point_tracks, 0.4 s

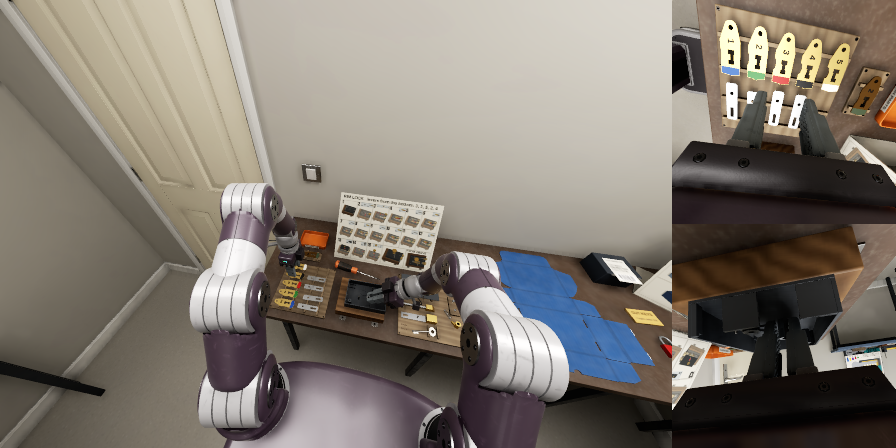R 134 276 837, -70 40 59, -19 69 -70, 12. L -158 167 845, 0 71 70, 20 -69 70, 38. Base. Camera 1745, 0 -71 -70
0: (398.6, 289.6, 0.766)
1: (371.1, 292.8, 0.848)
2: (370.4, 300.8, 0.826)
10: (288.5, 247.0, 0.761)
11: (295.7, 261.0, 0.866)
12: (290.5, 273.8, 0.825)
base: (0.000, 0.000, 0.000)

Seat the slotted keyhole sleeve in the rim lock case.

0: (398.5, 289.7, 0.767)
1: (371.2, 291.6, 0.853)
2: (370.2, 302.3, 0.823)
